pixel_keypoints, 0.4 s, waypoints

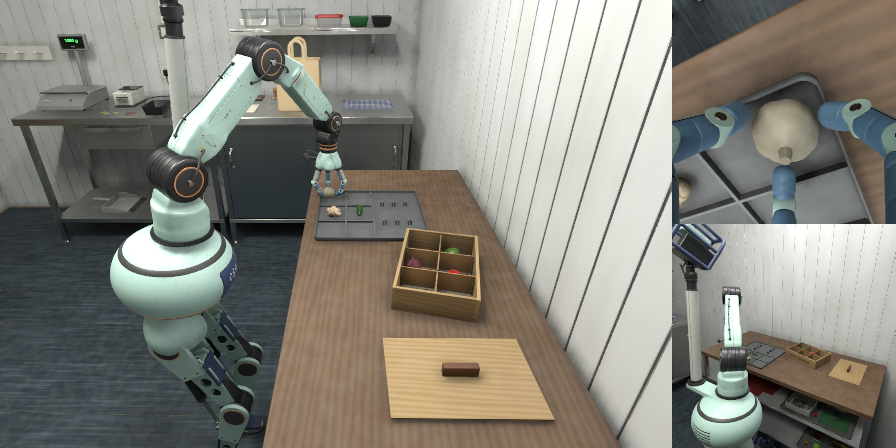R -25 -122 1533, 1 88 48, 83 -28 48, 54, tips 0 -35 146, 30 17 147, -31 18 146. Base. Camera 673, -1 -87 -49

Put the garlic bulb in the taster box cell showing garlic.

R491402500485451502500445498t500504500i495498500m504498500 B500500500
